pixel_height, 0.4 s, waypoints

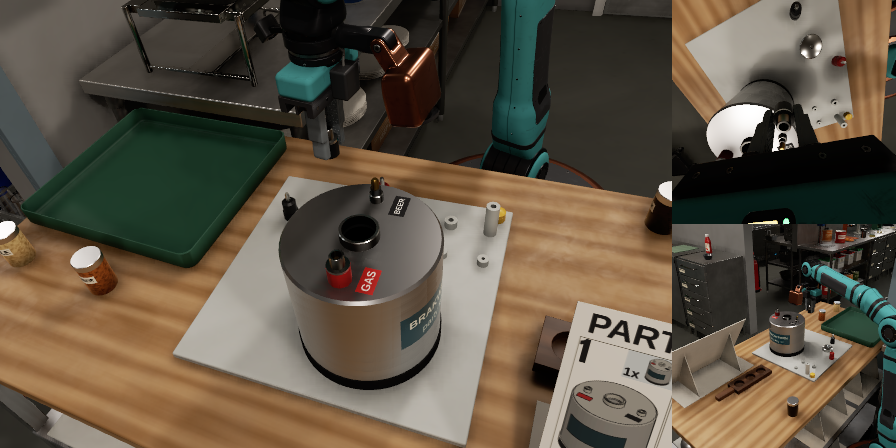R -53 393 555, -1 100 0, 50 1 87, 27. Base. Camera 652, -8 70 71, 99 11 0

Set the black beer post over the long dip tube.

R362140286500396499473
